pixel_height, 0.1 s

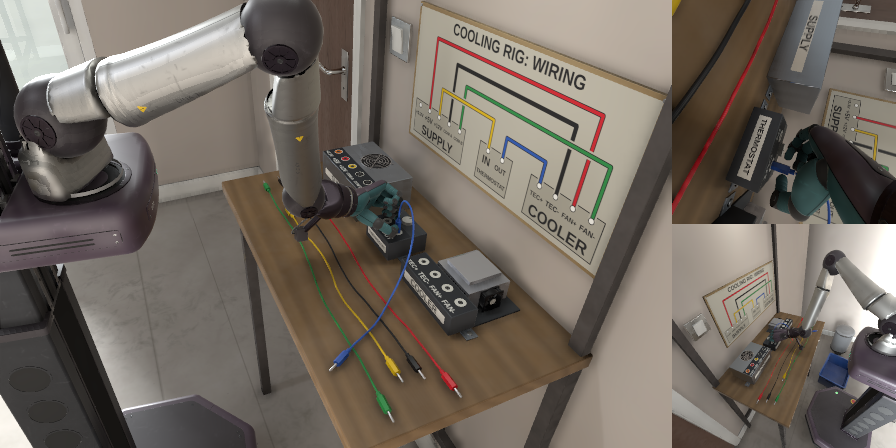R 135 598 835, 85 50 -18, 21 0 98, 12, tips 17 28 106, 17 66 108, 6 43 74, -10 41 66, -21 39 60. Base. Camera 660, 0 58 81, 100 0 0

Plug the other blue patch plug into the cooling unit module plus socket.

R389220069500499500500t500499500i500500500m500500500r500500501l500500500 B500500500
